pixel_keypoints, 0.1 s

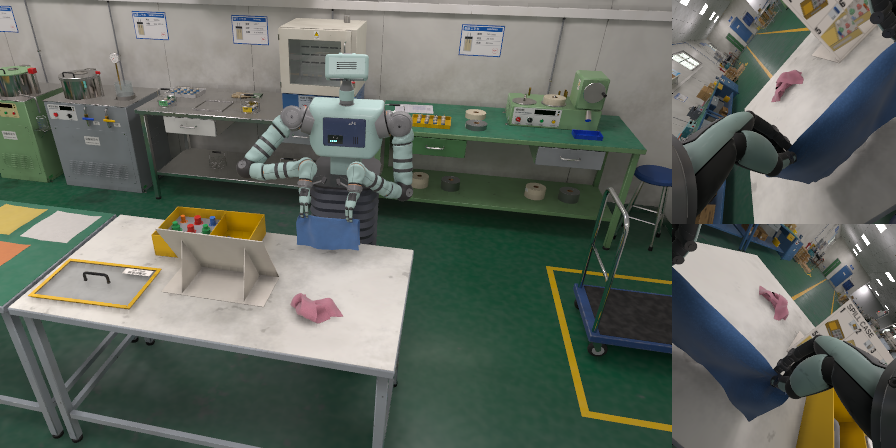R -130 -39 2189, -1 86 50, -16 49 -85, 0, tips 14 36 103, 19 46 105, 3 48 105. L 57 -21 2164, 0 86 51, 16 -50 85, 0, tips 13 -36 102, 17 -46 104, 3 -47 104. Base. Camera 1232, 1 -87 -50

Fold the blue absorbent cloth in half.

R468448500t503527485i497482491m501490495 L513455500t504475485i500518491m500508496 B500500500
